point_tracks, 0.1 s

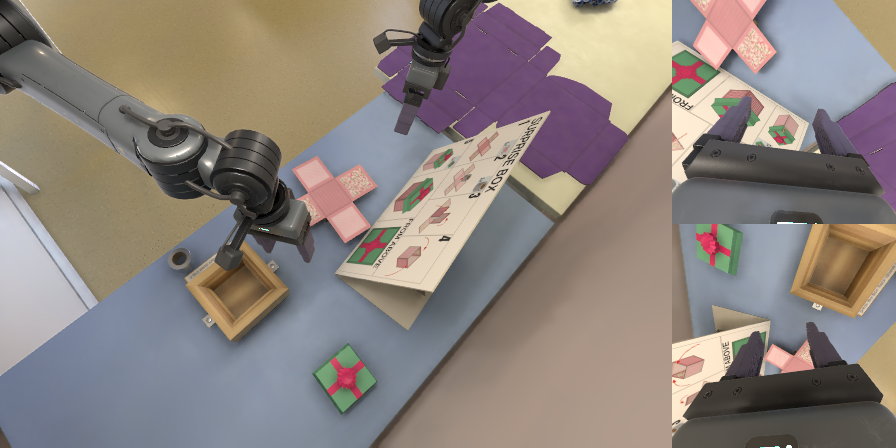R -80 40 577, 11 50 86, -95 -20 24, 61. L 147 -231 711, -14 54 83, 28 -78 56, 87. Base. Camera 726, 7 -39 -92
0: (267.6, 208.2, 0.474)
1: (310.0, 252.0, 0.567)
2: (266.1, 241.6, 0.587)
10: (426.4, 57.8, 0.612)
11: (409.6, 97.4, 0.741)
12: (401.0, 128.2, 0.681)
base: (0.000, 0.000, 0.000)

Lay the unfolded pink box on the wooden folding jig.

0: (242.0, 204.8, 0.490)
1: (289.9, 247.8, 0.580)
2: (246.0, 244.3, 0.597)
10: (422.5, 68.0, 0.625)
11: (400.3, 106.0, 0.753)
12: (399.0, 137.1, 0.690)
